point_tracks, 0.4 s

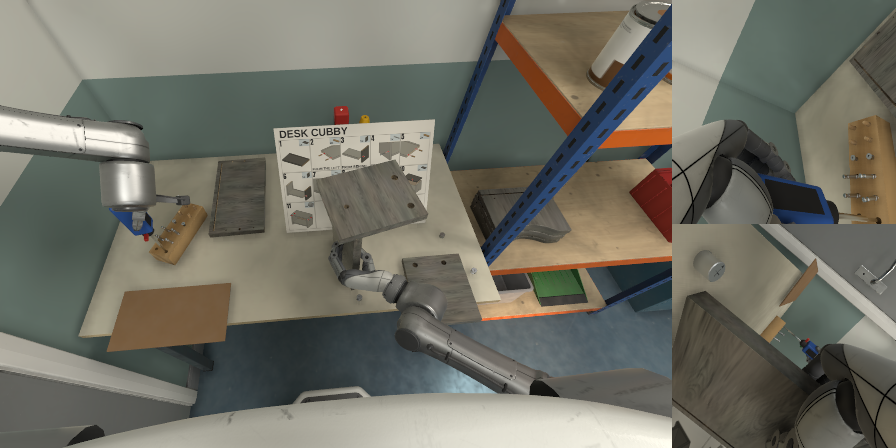R 22 52 757, -31 -80 52, -95 30 -10, 11, tips 16 33 134, 25 61 135, 7 61 135, -11 60 131. L -456 -21 710, -41 61 68, 41 78 -46, 35, tips 14 -20 134, 25 -70 135, 6 -73 135, -11 -72 131. Base. Head -5 56. Camera 1585, 0 -56 -83
0: (361.5, 288.8, 0.695)
1: (350.0, 242.3, 0.759)
2: (338.0, 246.3, 0.755)
3: (0.016, 0.033, 0.134)
4: (0.025, 0.061, 0.135)
5: (0.007, 0.061, 0.135)
6: (-0.011, 0.060, 0.131)
10: (134.1, 176.3, 0.629)
11: (137.1, 223.3, 0.697)
12: (134.4, 204.7, 0.723)
13: (0.014, -0.020, 0.134)
14: (0.025, -0.070, 0.135)
15: (0.006, -0.073, 0.135)
16: (-0.011, -0.072, 0.131)
base: (0.000, 0.000, 0.000)
head: (-0.089, 0.976)

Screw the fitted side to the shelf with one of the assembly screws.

0: (361.6, 289.0, 0.695)
1: (348.1, 243.1, 0.759)
2: (340.2, 245.8, 0.757)
3: (0.020, 0.089, 0.098)
4: (0.018, 0.027, 0.114)
5: (0.006, 0.046, 0.127)
6: (-0.011, 0.052, 0.127)
10: (135.1, 177.0, 0.631)
11: (138.2, 221.3, 0.703)
12: (136.2, 207.9, 0.722)
13: (0.017, -0.081, 0.103)
14: (0.022, -0.040, 0.121)
15: (0.006, -0.053, 0.126)
16: (-0.011, -0.063, 0.128)
